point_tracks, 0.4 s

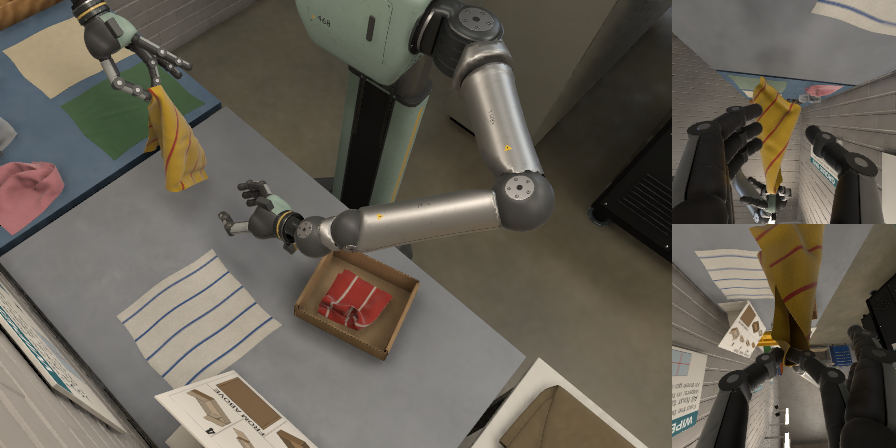R -358 -254 1037, 49 78 39, 66 -62 42, 0, tips 0 -8 146, 23 78 145, 0 8 147, -23 87 141. L -206 -37 1139, -73 -26 64, -62 65 -44, 49, tips 0 34 145, 23 -33 147, 0 -33 147, -23 -33 147. Base. Camera 1202, 8 -50 -86
0: (105.5, 31.4, 0.990)
1: (142.2, 92.3, 1.033)
2: (150.7, 86.8, 1.041)
3: (0.000, -0.008, 0.146)
4: (0.023, 0.078, 0.145)
5: (0.000, 0.008, 0.147)
6: (-0.023, 0.087, 0.141)
10: (273.8, 220.0, 1.063)
11: (224.4, 215.8, 1.124)
12: (247.7, 194.7, 1.154)
13: (0.000, 0.034, 0.145)
14: (0.023, -0.033, 0.147)
15: (0.000, -0.033, 0.147)
16: (-0.023, -0.033, 0.147)
base: (0.000, 0.000, 0.000)

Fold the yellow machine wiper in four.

0: (112.5, 33.1, 0.973)
1: (143.6, 95.4, 1.038)
2: (152.0, 90.0, 1.047)
3: (0.000, 0.011, 0.136)
5: (0.000, -0.019, 0.133)
6: (-0.023, 0.089, 0.140)
10: (274.0, 220.0, 1.063)
11: (224.4, 215.9, 1.124)
12: (247.9, 194.6, 1.155)
